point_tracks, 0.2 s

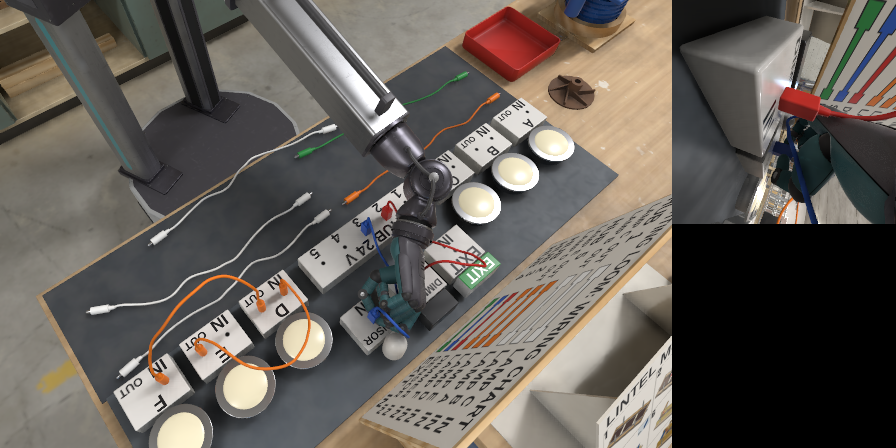R 51 148 737, -77 62 15, 51 75 -43, 0, tips 16 34 104, 19 61 103, 7 33 75, -8 29 70, -18 31 61. Base. Camera 769, 1 -49 -87
0: (429.1, 271.7, 0.719)
1: (364.0, 312.4, 0.742)
2: (370.9, 323.1, 0.733)
3: (0.016, 0.034, 0.104)
4: (0.019, 0.061, 0.103)
5: (0.007, 0.033, 0.075)
6: (-0.008, 0.029, 0.070)
7: (-0.018, 0.031, 0.061)
base: (0.000, 0.000, 0.000)

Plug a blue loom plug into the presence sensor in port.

0: (428.4, 272.9, 0.722)
1: (361.5, 310.6, 0.746)
2: (372.0, 326.9, 0.733)
3: (0.018, 0.025, 0.104)
4: (0.017, 0.070, 0.106)
5: (0.006, 0.035, 0.081)
6: (-0.008, 0.030, 0.073)
7: (-0.018, 0.032, 0.066)
